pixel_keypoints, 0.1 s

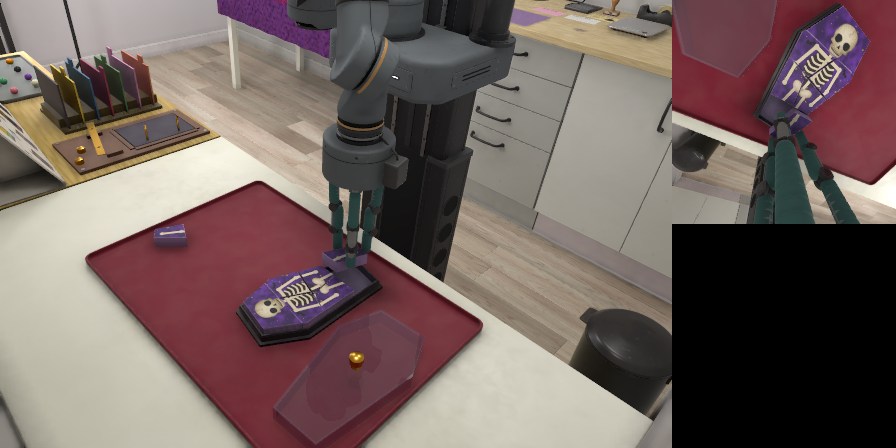R 25 38 825, -4 80 59, -90 23 -37, 36. Camera 585, 4 -80 -60

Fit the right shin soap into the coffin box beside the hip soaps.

R519440501527530499502541503
